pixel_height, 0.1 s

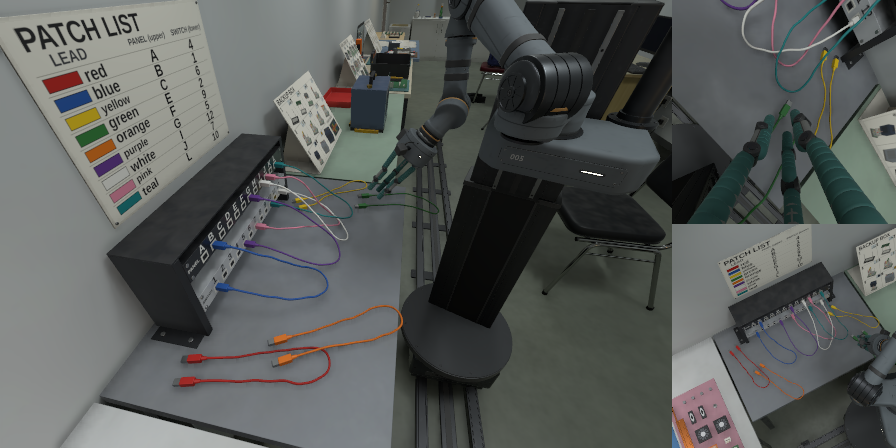R 122 504 780, -58 82 2, -82 -58 4, 30. Base. Camera 576, -1 63 77, 100 1 0

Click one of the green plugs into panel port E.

R376189071500499501500 B500500500
